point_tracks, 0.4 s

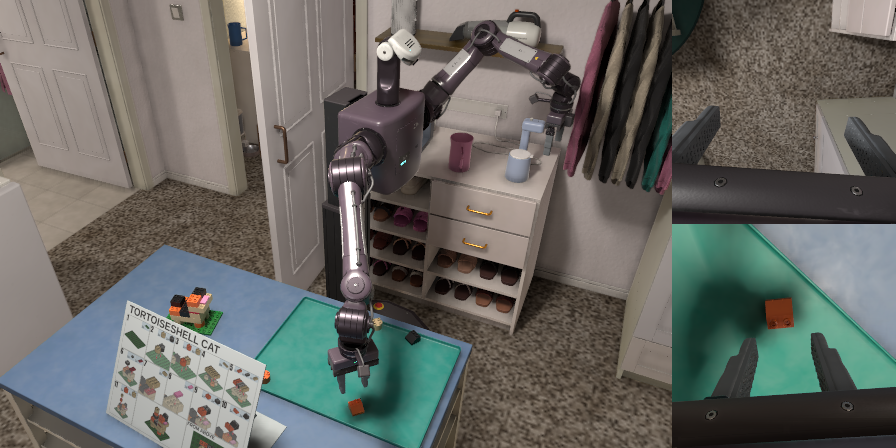R 42 388 1373, 2 82 57, -94 21 -26, 46. L 715 -262 1870, 3 82 57, 57 -48 67, 110. Base. Camera 2036, -3 -82 -57
0: (352.1, 348.9, 1.304)
1: (365.2, 379.5, 1.381)
2: (339.5, 387.1, 1.364)
10: (559.1, 109.3, 1.802)
11: (557.9, 136.0, 1.914)
12: (545.6, 151.2, 1.827)
base: (0.000, 0.000, 0.000)

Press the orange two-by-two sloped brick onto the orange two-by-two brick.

0: (354.4, 352.9, 1.307)
1: (367.4, 383.5, 1.383)
2: (341.9, 391.4, 1.366)
10: (559.0, 109.2, 1.802)
11: (557.8, 135.9, 1.914)
12: (545.4, 151.1, 1.827)
